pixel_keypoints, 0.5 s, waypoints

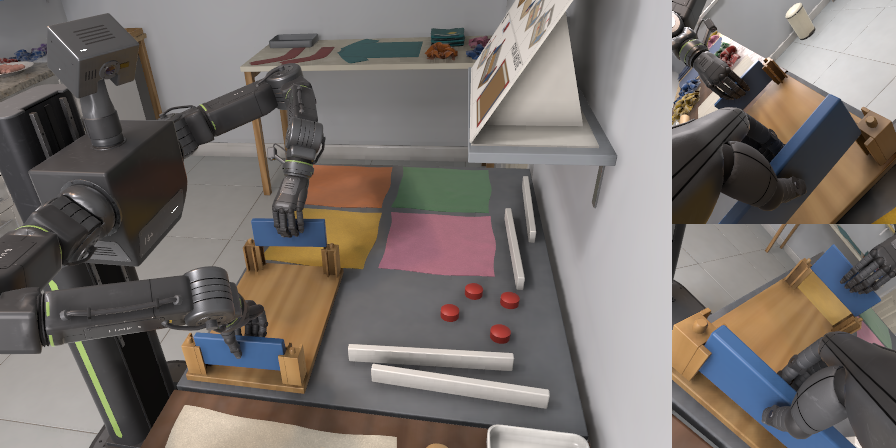R -162 206 901, 8 87 49, 14 -50 86, 9, tips 12 24 105, 19 46 105, 4 46 105, -9 45 101, -23 43 92. L -103 12 1130, 5 84 54, 35 -52 78, 9, tips 14 -27 105, 18 -50 105, 3 -47 105, -10 -44 102, -23 -46 91. Base. Camera 713, -7 -85 -52

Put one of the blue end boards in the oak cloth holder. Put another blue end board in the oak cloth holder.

R394608512405698516408685507t498517495i498488495m500499500r499499500l500500500 L444432499453502496448510502t500482494i500509497m500505498r500502499 B500500500
